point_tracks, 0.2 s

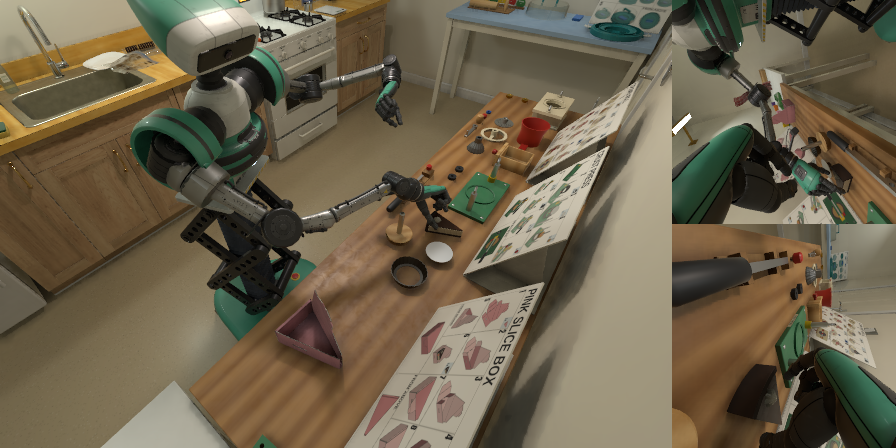R 320 -22 1016, 57 77 28, 55 -61 57, 47, tips 15 4 124, 15 90 125, 6 43 75, -10 40 66, -21 39 59. L 205 -341 1112, 49 85 -17, 84 -42 34, 0, tips 15 -37 125, 16 -57 126, 6 -44 74, -10 -40 66, -21 -39 60. Base. Camera 1658, -2 -69 -72
0: (419.6, 184.5, 0.982)
1: (434.9, 222.5, 0.997)
2: (443.0, 209.3, 1.036)
3: (0.015, 0.004, 0.124)
4: (0.015, 0.090, 0.125)
5: (0.006, 0.043, 0.075)
6: (-0.010, 0.040, 0.066)
7: (-0.021, 0.039, 0.059)
10: (377.5, 93.7, 1.133)
11: (398.2, 120.7, 1.115)
12: (393.6, 122.6, 1.109)
13: (0.015, -0.037, 0.125)
14: (0.016, -0.057, 0.126)
15: (0.006, -0.044, 0.074)
16: (-0.010, -0.040, 0.066)
17: (-0.021, -0.039, 0.060)
base: (0.000, 0.000, 0.000)

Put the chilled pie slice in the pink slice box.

0: (418.9, 187.8, 0.991)
1: (434.2, 225.4, 1.006)
2: (442.1, 212.3, 1.044)
5: (0.006, 0.043, 0.074)
10: (377.5, 93.7, 1.133)
11: (398.2, 120.7, 1.116)
12: (393.6, 122.6, 1.109)
13: (0.016, -0.037, 0.125)
14: (0.016, -0.058, 0.126)
